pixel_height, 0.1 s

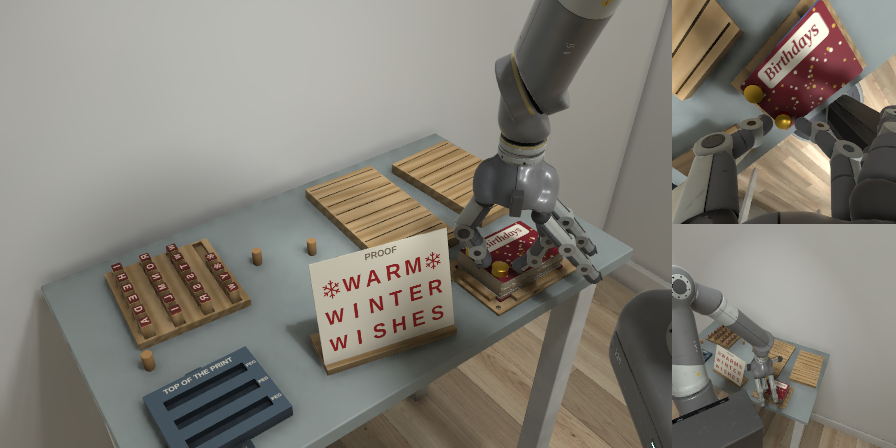R 235 620 737, 0 100 0, 98 0 -20, 29, tips 0 -27 175, 30 123 159, 0 25 178, -30 123 159. Base. Camera 692, -1 60 80, 100 2 0

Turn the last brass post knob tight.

R502254077500451500501t500500500i500502498m500500500r500501498 B500500500
